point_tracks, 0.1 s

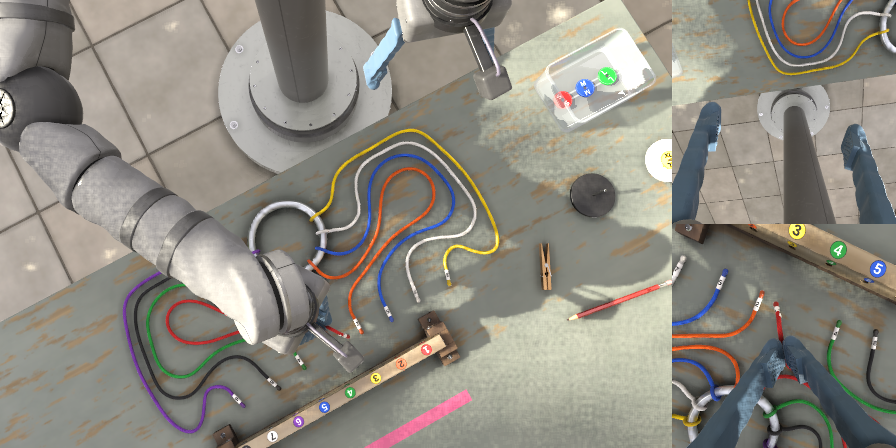R -27 141 808, 18 27 95, -48 86 -15, 0. L 112 -194 679, 0 13 99, -98 19 -2, 124. Camera 877, 0 -13 -99
0: (295.7, 310.7, 0.695)
1: (319.8, 314.5, 0.810)
2: (313.0, 327.1, 0.807)
10: (447.2, 12.9, 0.560)
11: (369.2, 73.3, 0.677)
12: (485.7, 51.9, 0.681)

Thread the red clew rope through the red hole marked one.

0: (306.7, 291.0, 0.692)
1: (341.0, 308.3, 0.798)
2: (333.2, 320.2, 0.795)
10: (447.0, 12.9, 0.560)
11: (369.2, 73.4, 0.677)
12: (485.7, 51.9, 0.681)
